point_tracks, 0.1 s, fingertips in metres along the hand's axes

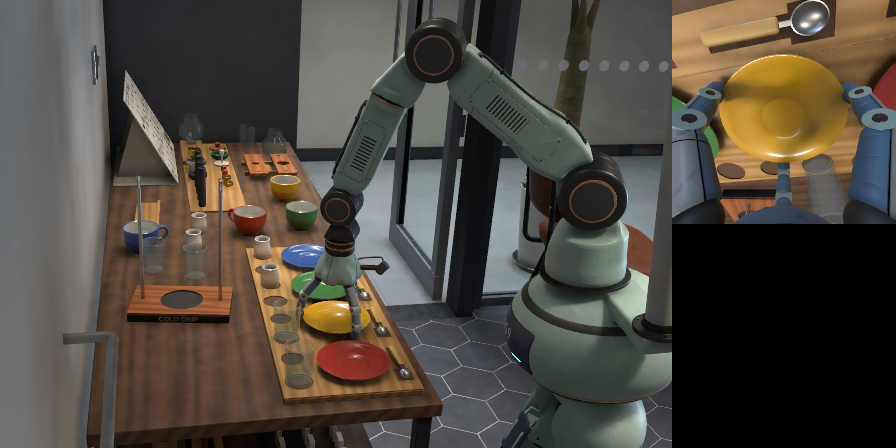R -1 191 1679, -5 92 38, -47 32 -82, 131, tips 0 -76 147, 63 36 147, -63 36 147. Base. Camera 834, 5 -93 -37
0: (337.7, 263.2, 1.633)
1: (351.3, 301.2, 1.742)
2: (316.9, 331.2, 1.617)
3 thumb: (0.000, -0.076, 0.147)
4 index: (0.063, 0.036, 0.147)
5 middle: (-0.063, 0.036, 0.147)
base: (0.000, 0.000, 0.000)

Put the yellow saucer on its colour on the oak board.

0: (337.5, 264.9, 1.634)
1: (349.5, 304.1, 1.737)
2: (318.5, 331.3, 1.625)
3 thumb: (0.000, -0.059, 0.150)
4 index: (0.041, 0.021, 0.150)
5 middle: (-0.042, 0.024, 0.150)
